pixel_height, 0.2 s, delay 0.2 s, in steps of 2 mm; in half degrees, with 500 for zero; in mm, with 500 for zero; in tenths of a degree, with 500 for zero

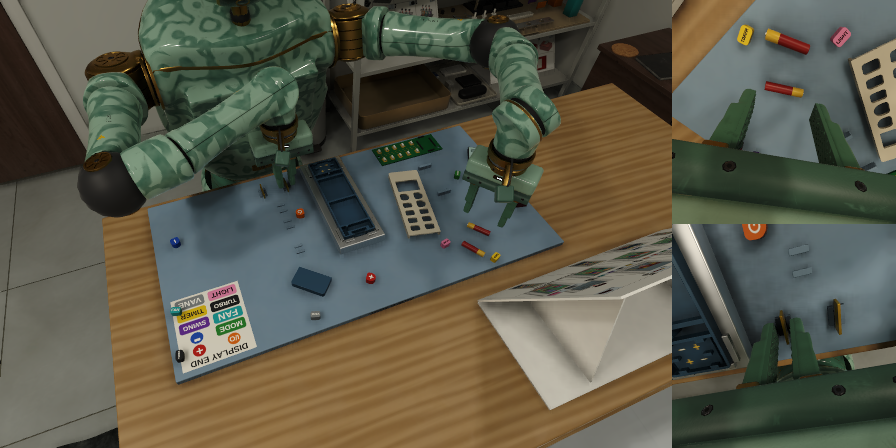R -99 634 628, 0 100 0, -93 0 -37, 13. L 275 600 513, 0 100 0, -85 0 53, 54. Base. Camera 1468, 0 78 63, 100 0 0

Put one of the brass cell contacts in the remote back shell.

R284179417500500500487 L485211434 B500500500
